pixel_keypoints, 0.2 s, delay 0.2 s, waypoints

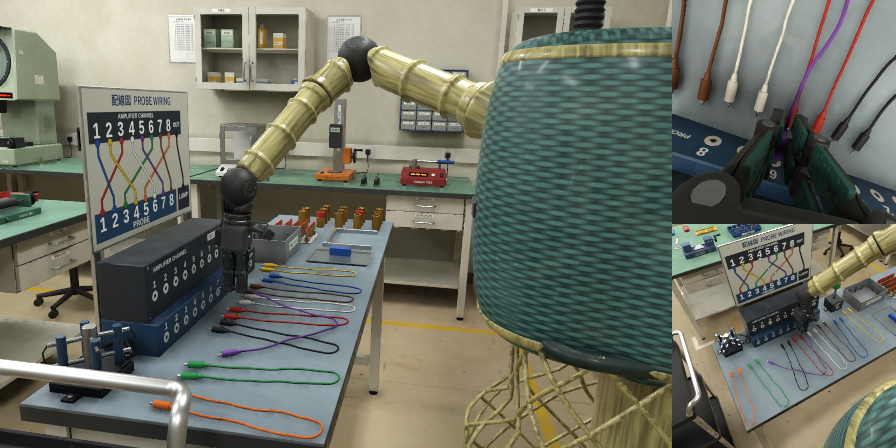R -238 141 1246, -7 97 22, -7 21 -97, 11. Base. Camera 492, 3 -97 -22

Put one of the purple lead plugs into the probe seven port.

R401522531401590526399594536 B500500500
